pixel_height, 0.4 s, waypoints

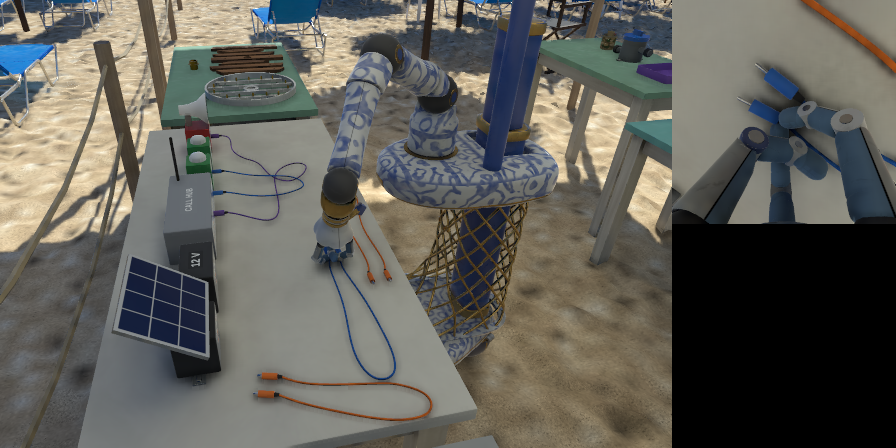R -11 728 970, -9 95 29, 28 31 -91, 13, tips 0 28 102, 8 -1 136, -8 -1 136. Base. Camera 735, 0 54 84, 100 -1 0

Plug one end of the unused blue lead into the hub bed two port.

R328255012500500500498t500500500i486498492m514499492
